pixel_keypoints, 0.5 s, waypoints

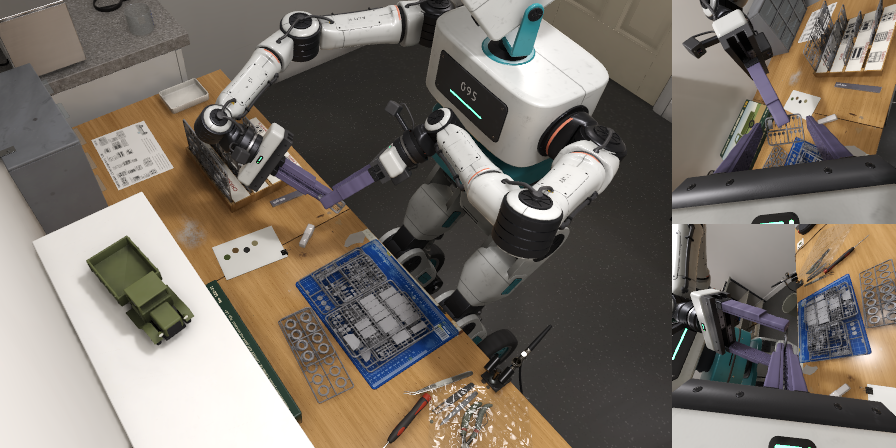R -25 -60 1198, 81 50 31, -59 70 41, 3. L -4 -59 1195, -80 46 39, 27 -32 91, 82. Base. Camera 1127, 2 -61 -79

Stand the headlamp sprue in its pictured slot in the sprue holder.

R433409507483452513478460511 L553410492510444493497466493
